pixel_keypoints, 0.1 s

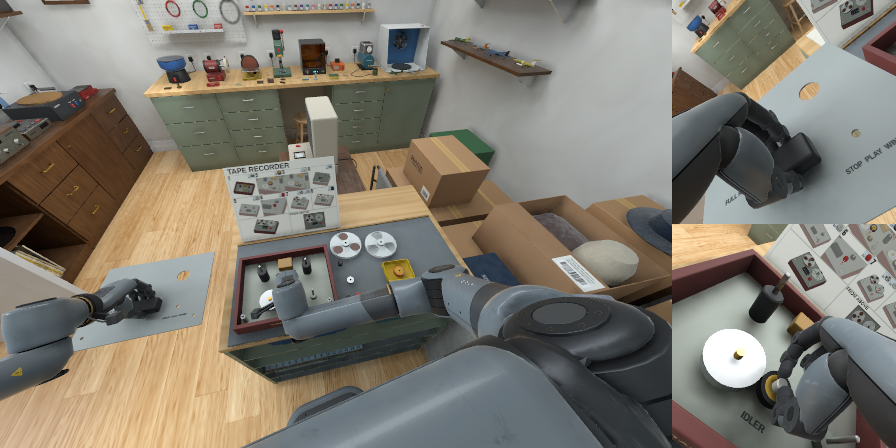R -157 229 733, -1 66 75, -30 -72 62, 2, tips 17 32 107, 25 55 108, 6 45 63, -14 43 56. L -516 220 603, 0 67 75, 19 73 -65, 29, tips 17 -24 123, 26 -69 125, 6 -69 124, -15 -69 121. Base. Head -19 49. Camera 753, 0 -66 -75

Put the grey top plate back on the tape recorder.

R446577506453606508452601500t501511497i499490495m500500500r500500500 L275588498306629508311610491t507451475i497532487m500518492r498507498 B500500500
